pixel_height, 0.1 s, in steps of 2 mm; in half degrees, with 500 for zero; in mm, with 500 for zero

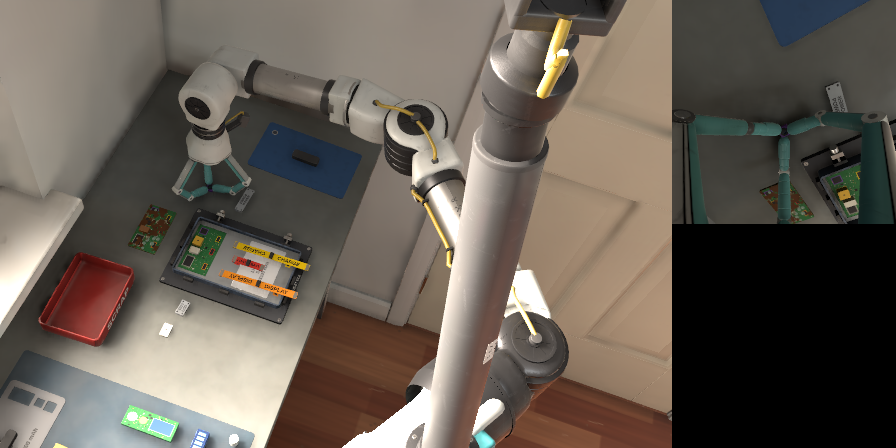R -105 1275 898, -1 100 0, 23 0 -97, 11, tips 0 -11 166, 10 6 167, -11 7 167. Camera 2037, 10 83 55, 99 -11 0

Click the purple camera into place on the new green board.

R209192383500500500489t500505497i492496496m508495496
